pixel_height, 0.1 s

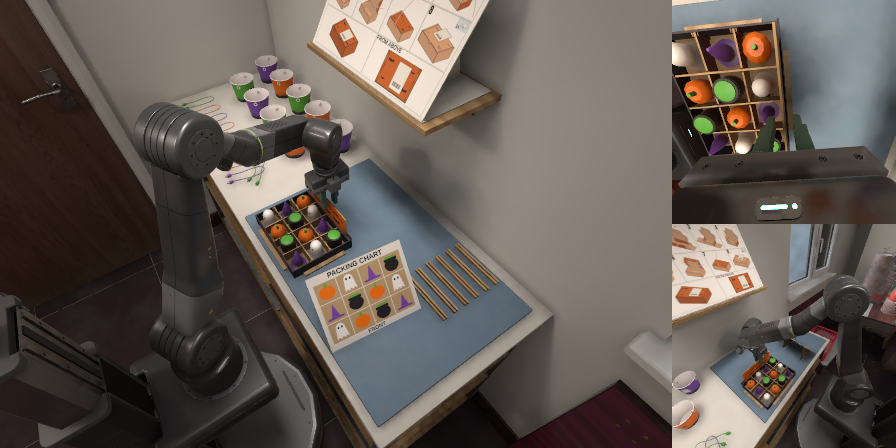R -53 769 708, 0 100 0, 84 0 54, 24. Base. Camera 883, -3 78 63, 100 4 0

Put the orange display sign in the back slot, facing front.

R326194145
